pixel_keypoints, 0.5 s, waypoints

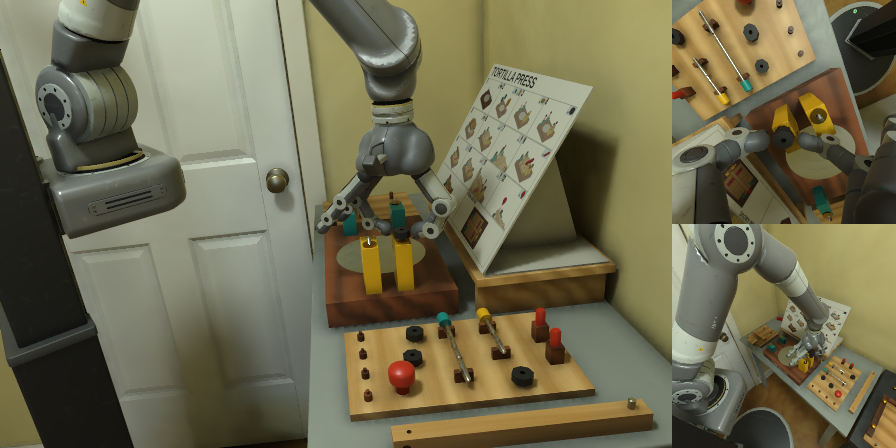R 102 16 810, 11 93 36, -87 -9 49, 34, tips 0 -30 157, 30 125 157, 0 27 160, -30 123 159. Base. Camera 461, -11 -93 -36

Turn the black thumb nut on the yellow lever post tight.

R559404500577517504552513497t500505500i500499500m500492500r500502498 B500500500
